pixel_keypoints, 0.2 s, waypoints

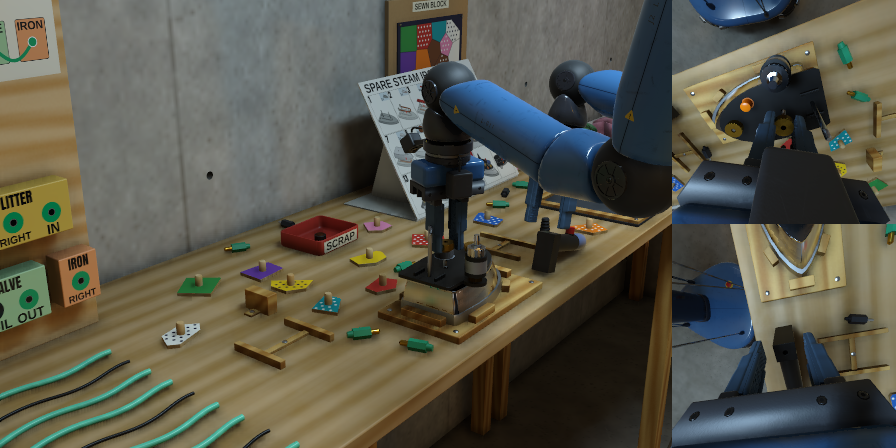R 351 -9 1357, -15 98 12, -76 -20 62, 48. L 161 25 1199, 2 95 32, -94 13 -33, 24. Base. Camera 536, -2 -94 -33

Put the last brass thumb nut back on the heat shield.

R722383500 L610411502597531503618527500 B500500500
